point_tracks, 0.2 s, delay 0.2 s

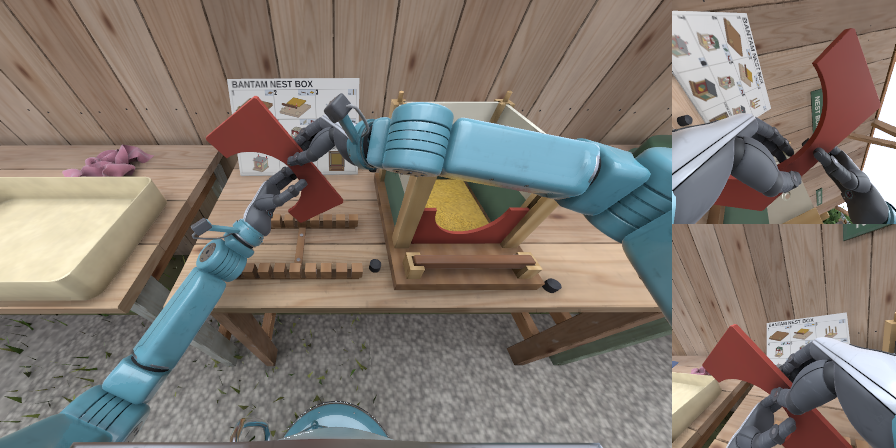R -74 -119 406, -82 33 48, 2 -80 60, 3, tips 16 39 123, 23 58 125, 5 57 125. L -68 -88 442, 86 -38 -35, 5 73 -69, 22, tips 15 -28 124, 24 -66 125, 7 -65 125. Base. Head 0 48. Camera 495, 0 -67 -74
0: (350.8, 119.0, 0.349)
1: (292.6, 160.2, 0.399)
2: (294.4, 151.9, 0.413)
3: (0.016, 0.039, 0.123)
4: (0.023, 0.058, 0.125)
5: (0.005, 0.057, 0.125)
10: (254.3, 203.2, 0.483)
11: (299.0, 184.3, 0.427)
12: (300.3, 171.3, 0.456)
13: (0.015, -0.028, 0.124)
14: (0.024, -0.066, 0.125)
15: (0.007, -0.065, 0.125)
base: (0.000, 0.000, 0.000)
head: (0.001, 0.838)

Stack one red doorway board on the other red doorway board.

0: (350.4, 86.1, 0.315)
1: (289.2, 137.2, 0.369)
2: (290.9, 130.2, 0.381)
3: (0.017, 0.059, 0.115)
4: (0.021, 0.047, 0.121)
5: (0.005, 0.046, 0.119)
10: (235.5, 208.0, 0.485)
11: (279.5, 192.0, 0.432)
12: (281.9, 178.5, 0.460)
14: (0.024, -0.065, 0.125)
